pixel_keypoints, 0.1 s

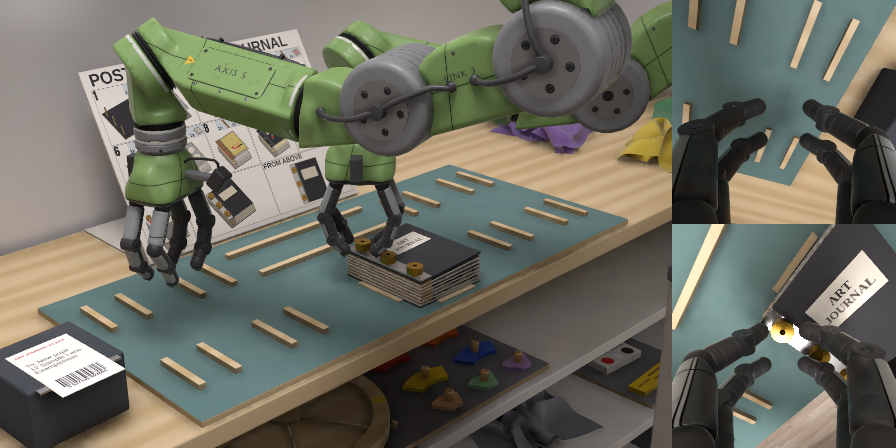R 35 23 1395, 2 92 38, 99 3 -14, 27, tips 19 -21 147, 18 22 147, -18 21 146, -18 -21 147. L -199 49 1245, 2 92 38, -48 35 -81, 32, tips 18 24 147, 18 -24 146, -18 -24 147, -18 24 146. Base. Camera 626, -2 -92 -38

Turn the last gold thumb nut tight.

R523399500506523501543525500t500499500i500500501m500500500r500500500 L328420500323571500349547500t500499500i500499501m500500500r500499500 B500500500
